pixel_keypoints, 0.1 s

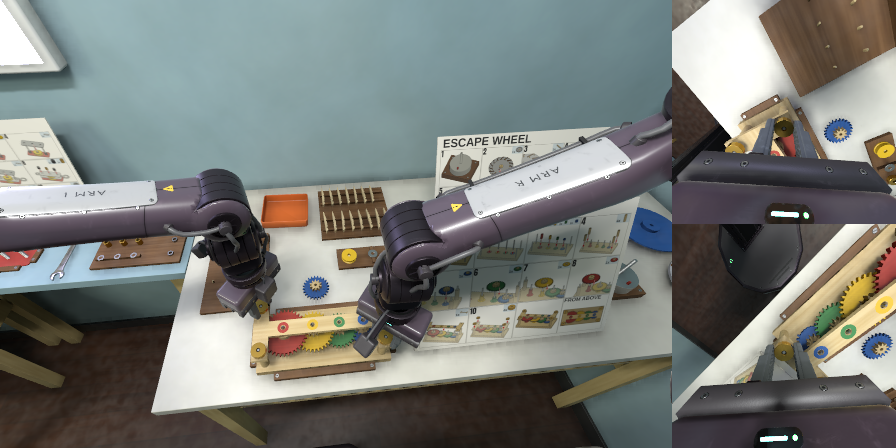R 93 209 575, 0 66 75, -84 -40 36, 27. L -150 162 615, 0 66 75, 47 -67 58, 27. Base. Head -6 49. Camera 666, 0 -66 -75

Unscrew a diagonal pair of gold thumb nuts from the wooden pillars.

R558621501564676499534655502 L411572500432601508416640491 B500500500
